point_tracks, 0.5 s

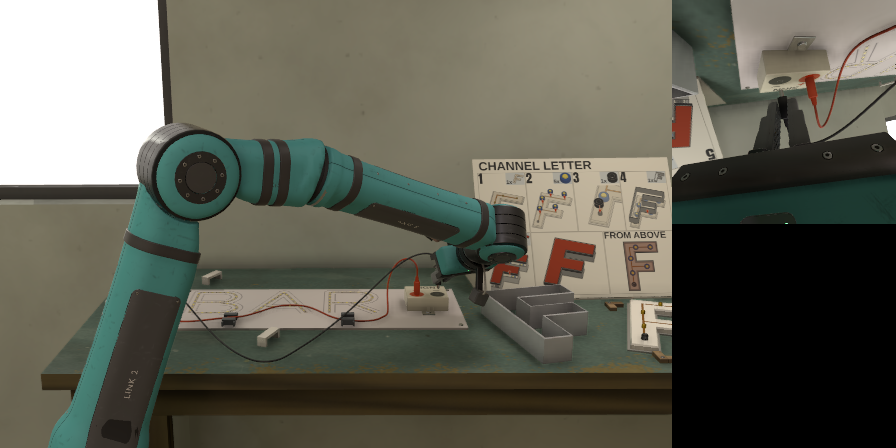R 203 100 1519, -33 38 87, -91 10 -39, 11. Camera 533, 0 -97 -24
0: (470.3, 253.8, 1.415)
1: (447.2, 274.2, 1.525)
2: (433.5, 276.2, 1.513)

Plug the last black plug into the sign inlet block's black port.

0: (469.4, 254.9, 1.416)
1: (444.1, 275.5, 1.524)
2: (435.1, 276.9, 1.516)
